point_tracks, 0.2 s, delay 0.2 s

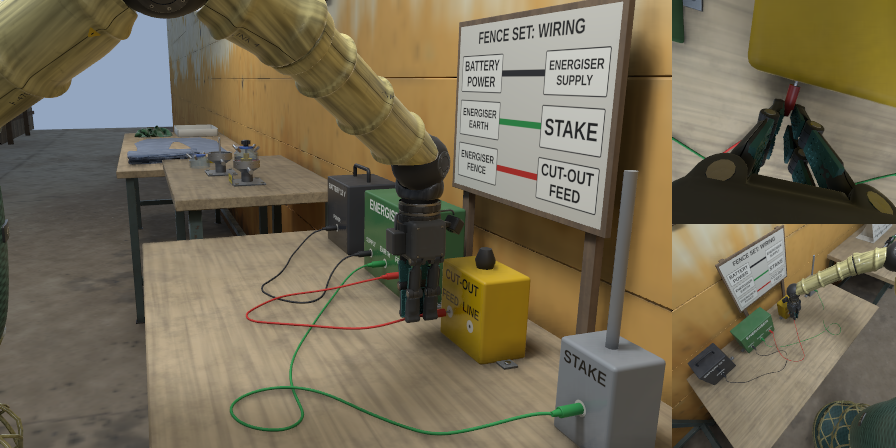R 130 132 967, 2 97 23, 27 22 -94, 12. Base. Camera 1235, 0 -97 -23
0: (418.3, 232.8, 0.939)
1: (413.4, 303.0, 0.982)
2: (421.3, 310.0, 0.952)
base: (0.000, 0.000, 0.000)

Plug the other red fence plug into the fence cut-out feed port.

0: (423.0, 231.9, 0.941)
1: (419.8, 303.2, 0.978)
2: (424.9, 307.6, 0.960)
